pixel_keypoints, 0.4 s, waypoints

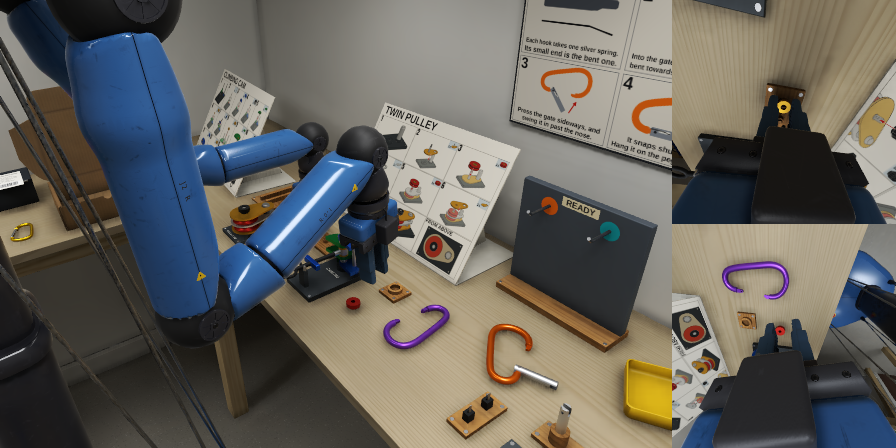R 64 78 880, 12 82 55, -65 49 -58, 23. L -44 9 1244, 4 87 49, 83 -30 47, 19. Base. Camera 652, -4 -87 -49

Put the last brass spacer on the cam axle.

R531479500 L478396464485465464475471467 B500500500
